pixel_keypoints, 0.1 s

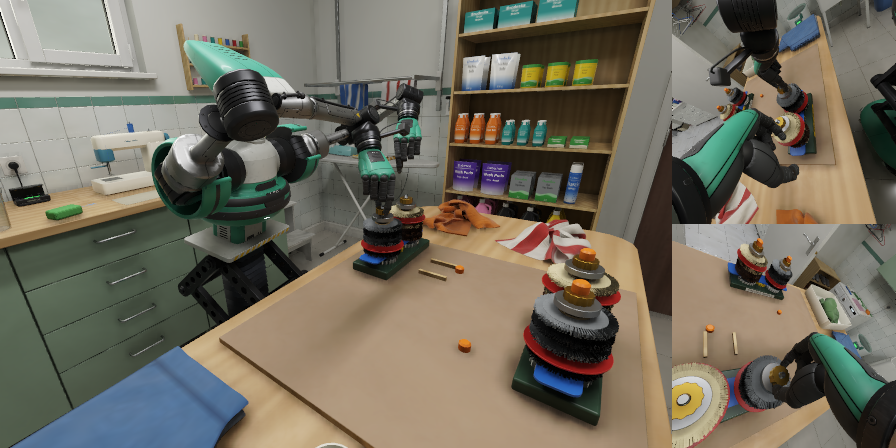R 113 -41 788, 4 94 35, 21 33 -92, 17, tips 12 24 125, 15 68 125, 7 45 62, -10 43 56, -22 42 50. L 188 -169 963, 3 94 35, 23 -35 91, 28, tips 15 -17 124, 15 -76 125, 6 -44 74, -10 -41 66, -22 -39 60. Base. Camera 413, -3 -94 -35

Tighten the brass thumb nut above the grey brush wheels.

R547397501542469504550477496t500499500i500501500m500500500r500500500l500500500 L564349499563411503562416495t500500500i500500500m500500500r500500500l500500500 B500500500
